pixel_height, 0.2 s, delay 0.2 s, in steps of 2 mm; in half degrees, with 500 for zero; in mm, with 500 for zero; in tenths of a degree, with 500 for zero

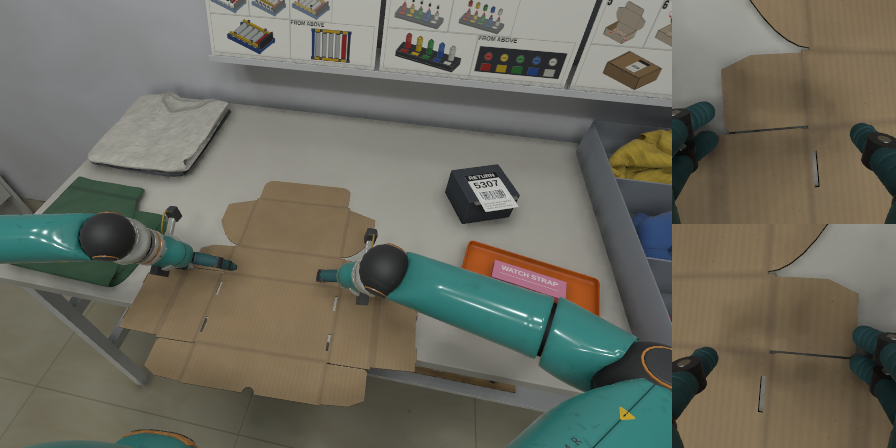R 24 644 406, -17 87 47, 98 21 -3, 97, tips 0 -58 146, 12 57 147, -12 57 146. L -269 644 452, 30 87 40, 94 -20 -27, 98, tips 0 58 146, 12 -57 147, -12 -57 146. Base. Camera 1477, 0 76 65, 100 1 0

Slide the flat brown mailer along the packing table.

R352274426499501502501t500499500i500501500m500500501 L201256426496497497499t500501499i500501500m500500501 B500500500
